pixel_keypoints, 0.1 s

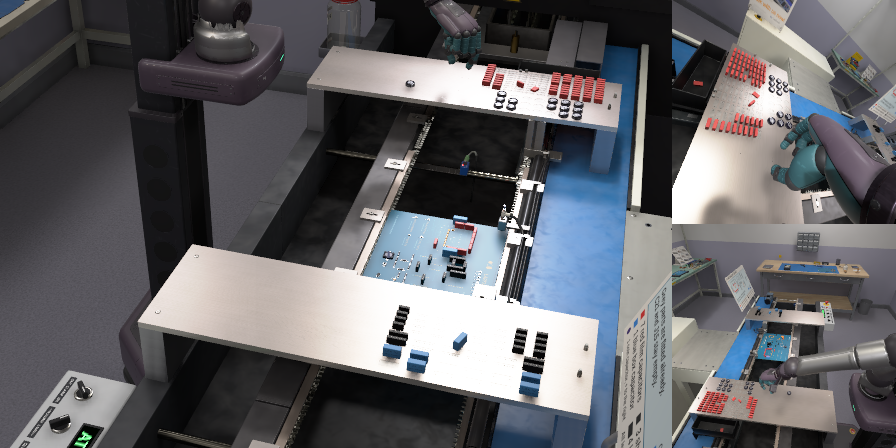R 269 -353 2087, 1 83 56, 77 36 -53, 15, tips 15 26 125, 15 69 125, 6 43 74, -10 40 66, -22 39 60. Base. Camera 1196, 1 -82 -57

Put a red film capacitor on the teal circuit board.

R638168510628245509640249511t501506499i499496500m500500500r500500500l500500500 B500500500
